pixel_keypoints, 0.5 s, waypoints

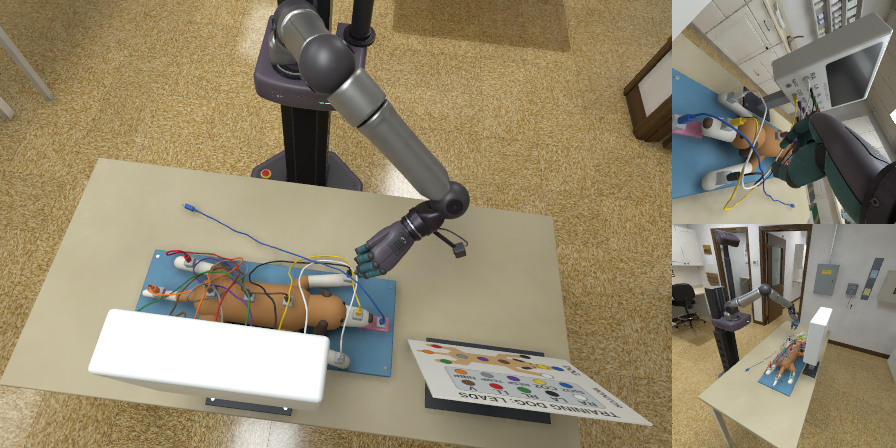R 61 92 937, -56 29 78, -52 61 -60, 12, tips 15 28 124, 15 66 126, 6 43 74, -10 40 66, -22 39 60. Base. Camera 1079, 5 -44 -90

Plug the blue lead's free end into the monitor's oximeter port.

R493490511480517517470519527t500500500i500500500m500500500r500500500l500500500 B500500500
